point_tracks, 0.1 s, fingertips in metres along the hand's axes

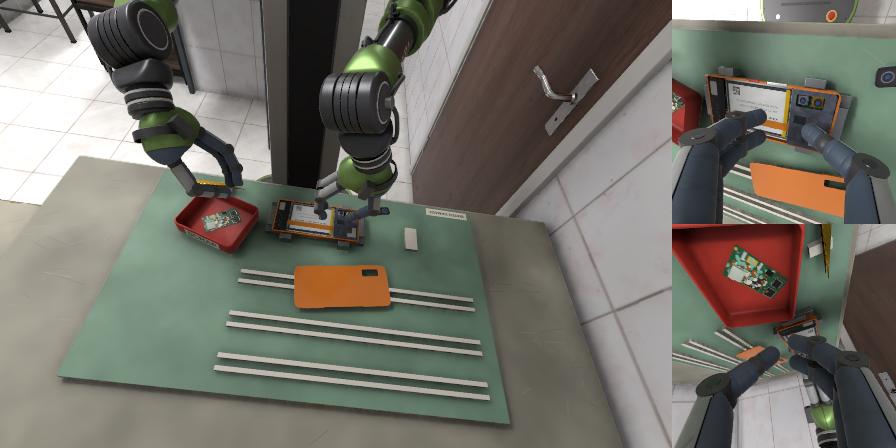R -184 -66 548, 52 57 63, 33 -82 47, 8, tips 0 -13 145, 12 12 147, -12 12 147. L 4 -21 604, -39 50 77, 92 29 28, 35, tips 0 27 145, 12 -25 146, -12 -25 147. Base. Camera 1388, 13 -56 -82
0: (165.9, 130.3, 0.472)
1: (222.1, 190.3, 0.541)
2: (230.2, 177.7, 0.555)
3 thumb: (0.000, -0.013, 0.145)
4 index: (0.012, 0.012, 0.147)
5 middle: (-0.012, 0.012, 0.147)
10: (367.1, 171.6, 0.511)
11: (350.3, 216.0, 0.611)
12: (323.3, 207.2, 0.596)
13 thumb: (0.000, 0.027, 0.145)
14 index: (0.012, -0.025, 0.146)
15 middle: (-0.012, -0.025, 0.147)
base: (0.000, 0.000, 0.000)

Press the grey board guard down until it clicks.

0: (165.9, 130.2, 0.472)
1: (222.1, 190.3, 0.541)
2: (230.2, 177.6, 0.555)
4 index: (0.012, 0.013, 0.147)
5 middle: (-0.012, 0.012, 0.146)
10: (366.1, 174.8, 0.519)
11: (349.7, 218.1, 0.619)
12: (322.9, 209.5, 0.604)
14 index: (0.012, -0.026, 0.146)
15 middle: (-0.012, -0.026, 0.147)
